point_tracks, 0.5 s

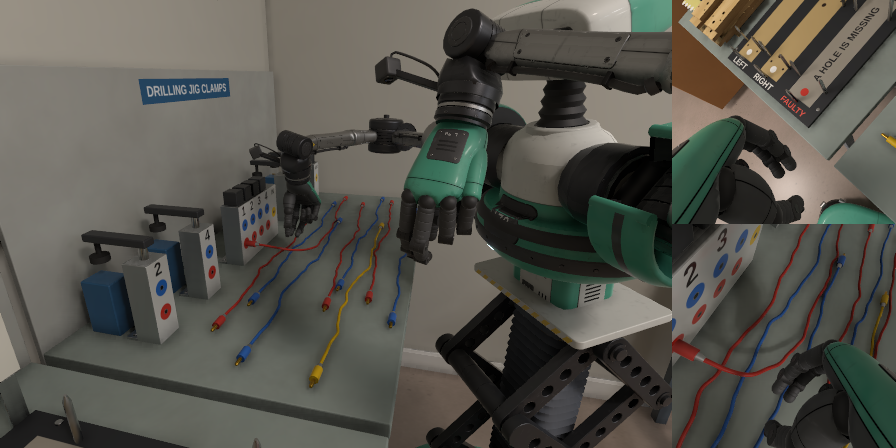R -109 17 964, -18 98 4, 28 1 96, 25, tips 15 27 124, 24 67 125, 6 67 125, -10 40 66, -22 39 60. L 107 20 469, 9 81 58, 50 -54 68, 24, tips 15 -27 124, 24 -67 125, 7 -67 125, -10 -41 66, -21 -39 60. Base. Camera 1310, 0 -94 -35
0: (299.0, 181.9, 0.959)
1: (287.0, 230.2, 0.943)
2: (294.1, 230.0, 0.986)
3: (0.015, 0.027, 0.124)
4: (0.024, 0.067, 0.125)
5: (0.006, 0.067, 0.125)
6: (-0.010, 0.040, 0.066)
7: (-0.022, 0.039, 0.060)
10: (429.8, 147.1, 0.399)
11: (430.5, 229.2, 0.484)
12: (417.7, 250.4, 0.454)
13: (0.015, -0.027, 0.124)
14: (0.024, -0.067, 0.125)
15: (0.007, -0.067, 0.125)
16: (-0.010, -0.041, 0.066)
17: (-0.021, -0.039, 0.060)
base: (0.000, 0.000, 0.000)

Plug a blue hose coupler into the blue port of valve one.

0: (295.1, 188.6, 0.923)
1: (289.4, 240.1, 0.909)
2: (289.9, 237.9, 0.953)
5: (0.006, 0.067, 0.126)
6: (-0.010, 0.040, 0.065)
7: (-0.021, 0.039, 0.060)
10: (429.8, 147.2, 0.399)
11: (430.6, 229.2, 0.484)
12: (417.7, 250.5, 0.454)
14: (0.024, -0.066, 0.126)
15: (0.007, -0.066, 0.125)
16: (-0.010, -0.041, 0.067)
17: (-0.022, -0.039, 0.060)
